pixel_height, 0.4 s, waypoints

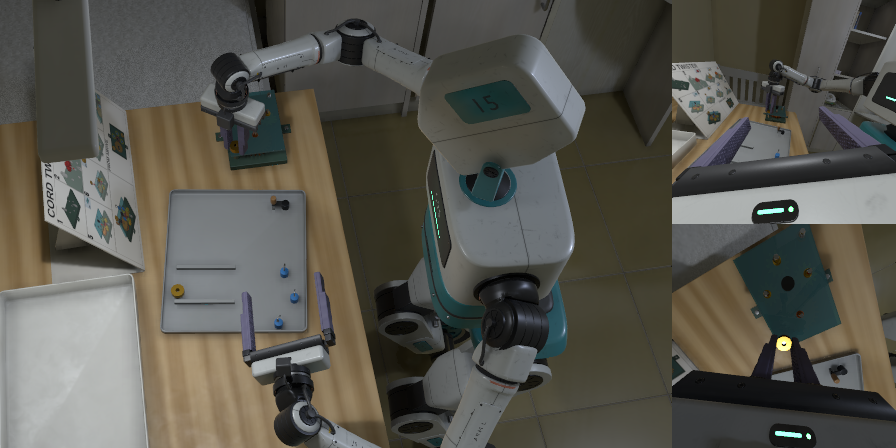R -135 1753 1188, 0 100 1, 92 0 -40, 25. L -19 1555 741, -12 10 99, 93 -33 15, 128. Base. Camera 1814, 4 87 49, 100 -5 0

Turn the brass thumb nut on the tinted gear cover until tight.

R235144063500518500515 L282289259500500500500 B500500500
